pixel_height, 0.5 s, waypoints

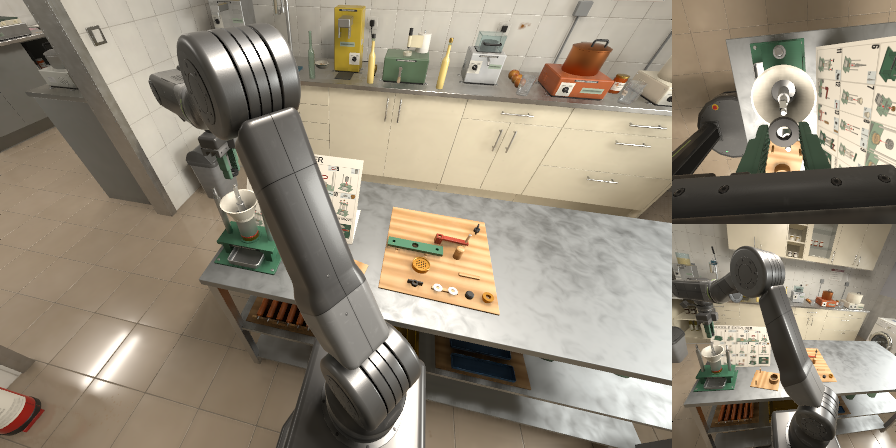R -283 423 628, 1 100 -1, 23 0 97, 31. Base. Head 13 45. Camera 762, 0 71 71, 100 0 0

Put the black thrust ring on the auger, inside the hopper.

R228169339500500501498 B500500500
